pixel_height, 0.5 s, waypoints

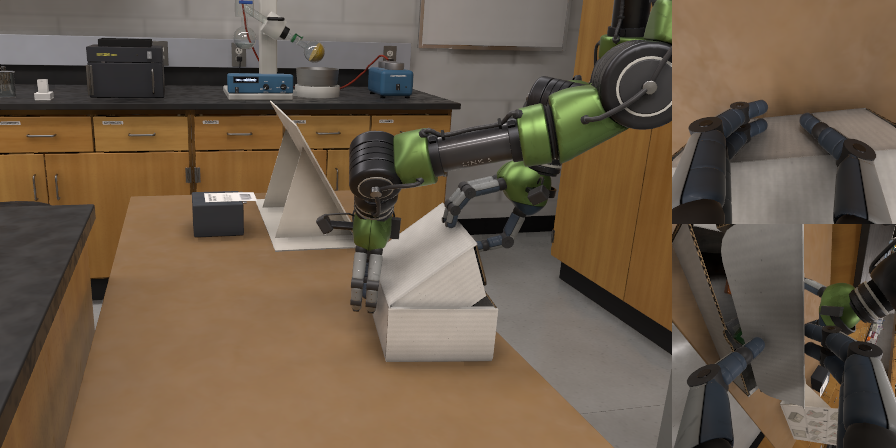R 206 305 979, -76 64 -6, -64 -77 -5, 42, tips 0 -30 145, 12 29 146, -12 29 146. L 58 411 966, -5 100 1, 13 0 99, 35, tips 0 26 146, 12 -26 146, -12 -26 146. Base. Camera 464, 1 29 96, 100 -3 0

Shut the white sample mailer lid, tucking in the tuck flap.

R466255119500501499501t500499501i500500500m500500500 L365296052500501500501t500501500i500500500m500500500 B500500500
